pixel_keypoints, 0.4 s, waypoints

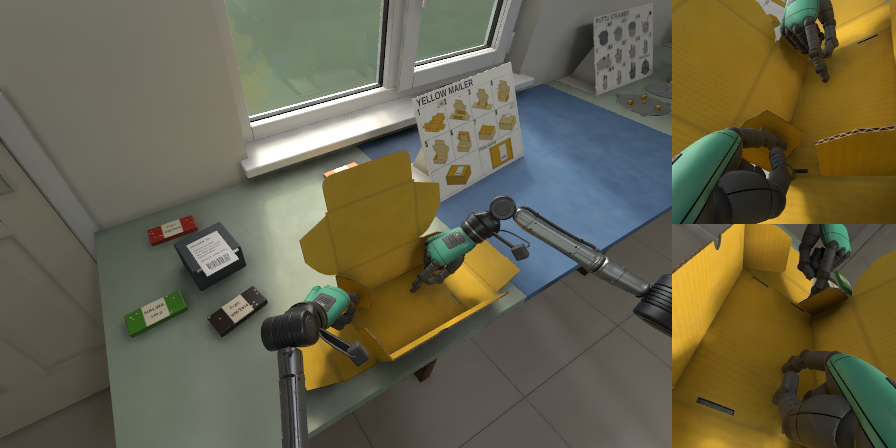R 233 131 824, -9 73 68, -95 13 -27, 0, tips 33 78 94, 29 110 121, 5 40 64, -10 38 59, -22 38 55. L 5 204 714, 7 62 78, -44 73 -53, 0, tips 33 -78 94, 28 -108 122, 5 -40 64, -10 -38 59, -22 -38 54. Base. Camera 679, -2 -71 -70

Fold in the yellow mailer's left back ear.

R610537512601585513594588514t500501499i498482505m500500500r500500500l500500500 L503595544504641539509629538t500500500i501497499m500500501r500500500l500501500 B500500500
